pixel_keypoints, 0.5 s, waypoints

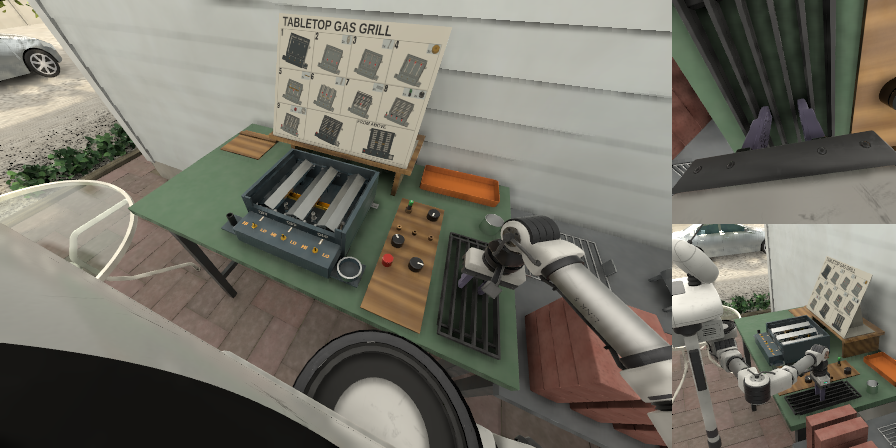R 354 162 584, 0 64 77, -92 -31 25, 37. Base. Head 24 50. Camera 1425, 0 -64 -77

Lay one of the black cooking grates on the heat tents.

R664548465642587479633583463 B500500500
